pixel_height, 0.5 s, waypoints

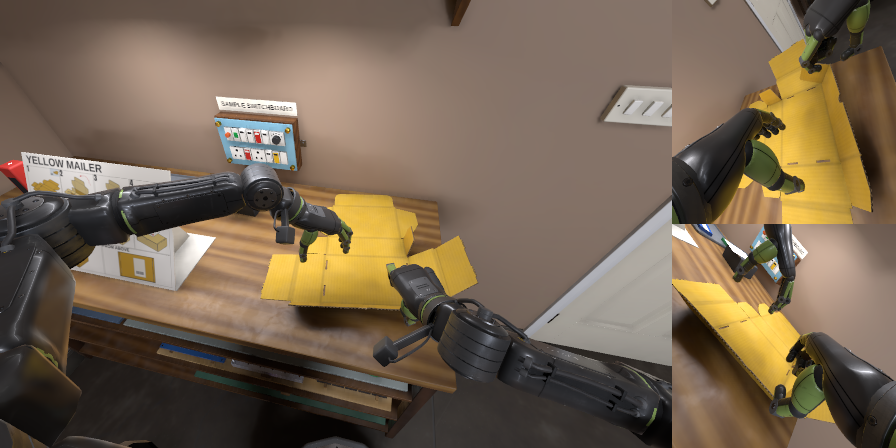R 126 478 284, 2 95 32, -26 -30 92, 24, tips 16 20 106, 16 74 108, 6 43 74, -10 40 66, -21 39 60. L -26 461 390, -1 100 0, -95 -1 -32, 83, tips 15 3 124, 21 -96 126, 4 -96 125, -12 -97 122, -28 -97 106. Base. Head 12 43. Camera 588, 0 69 72, 100 0 0

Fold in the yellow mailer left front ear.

R400269149472435495501i500501500m500500500r500500500l500500500 L324251127500500500499t500499500i499500500m500500500r500500500l500500500 B500500500
